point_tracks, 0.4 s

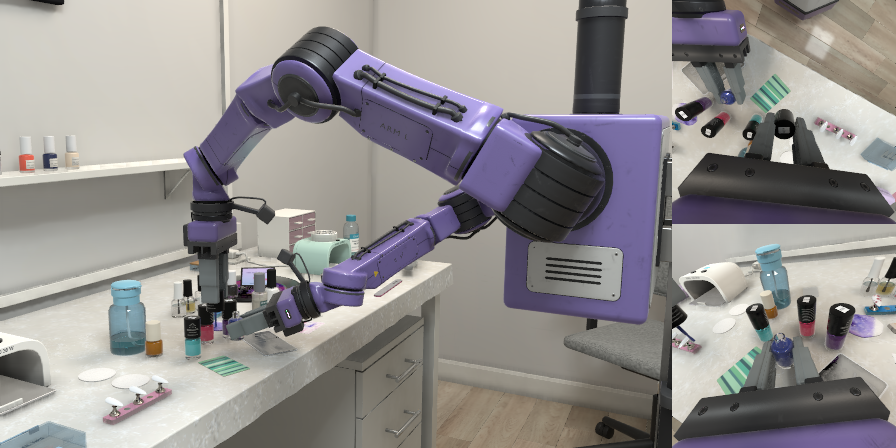R -180 188 1220, -93 36 10, 5 -16 99, 27. L -200 113 1104, 0 99 15, -20 15 -97, 27. Camera 423, 0 -99 -16
0: (296.8, 303.1, 1.208)
1: (233.6, 330.2, 1.197)
2: (238.6, 322.3, 1.243)
10: (211.8, 219.6, 1.085)
11: (208.2, 295.2, 1.081)
12: (219.1, 288.1, 1.127)

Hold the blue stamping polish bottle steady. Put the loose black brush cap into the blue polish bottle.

0: (303.0, 304.0, 1.195)
1: (239.5, 330.9, 1.187)
2: (243.7, 323.9, 1.227)
10: (236.2, 205.4, 1.161)
11: (233.5, 275.7, 1.159)
12: (241.6, 270.4, 1.199)
